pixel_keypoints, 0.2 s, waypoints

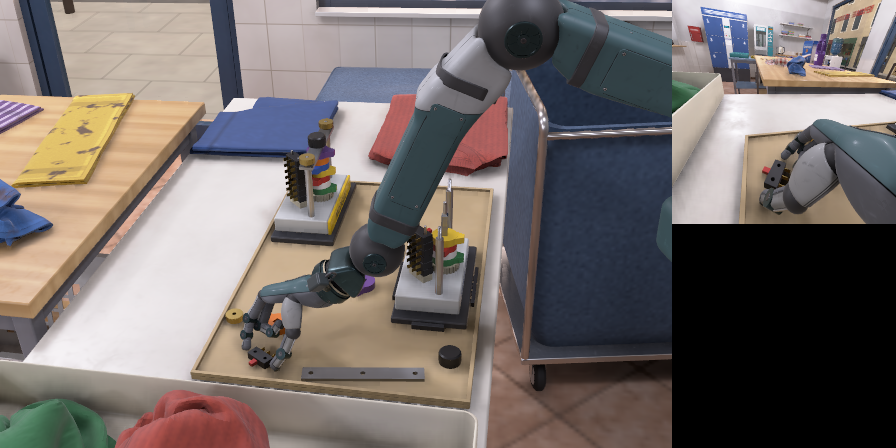R -108 186 1221, -36 93 8, -70 -33 63, 32, tips 16 14 125, 15 80 125, 6 44 73. Base. Camera 805, -5 -86 -52

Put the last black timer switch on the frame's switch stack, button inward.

R454576499436700502416680498t499505500i500496500m500500498 B500500500
